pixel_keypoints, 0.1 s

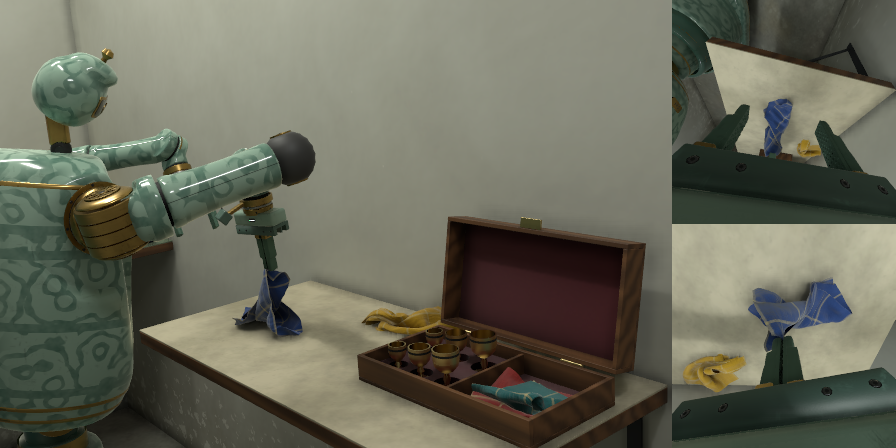R -140 86 1746, 18 95 26, -77 -3 64, 1. L -330 8 1952, 35 92 -17, 79 -19 58, 85. Base. Camera 586, -8 -97 -21

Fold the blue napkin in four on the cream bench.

R417464498432544500427544497 L344437501380498500341511500 B500500500
